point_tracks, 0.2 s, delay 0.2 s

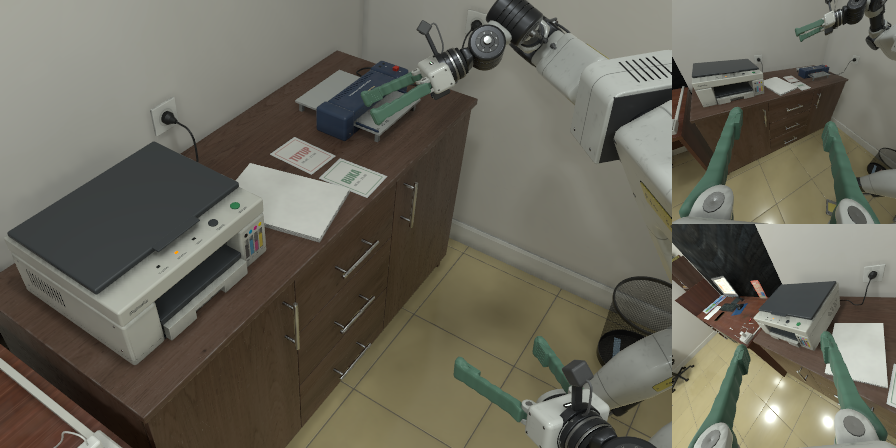R 76 -238 1326, -89 44 11, -11 -45 89, 111. L 242 197 956, -39 -39 84, 92 -15 36, 124. Camera 1115, 1 -74 -67
0: (426.1, 77.5, 1.313)
1: (377.9, 115.0, 1.268)
2: (367.3, 96.4, 1.384)
10: (555.8, 409.3, 0.856)
11: (540.8, 347.0, 0.982)
12: (458.6, 369.3, 0.930)

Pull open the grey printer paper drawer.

0: (405.0, 115.8, 1.380)
1: (354.1, 141.7, 1.335)
2: (351.5, 136.2, 1.444)
10: (555.4, 408.9, 0.856)
11: (540.5, 346.7, 0.982)
12: (458.3, 369.0, 0.931)
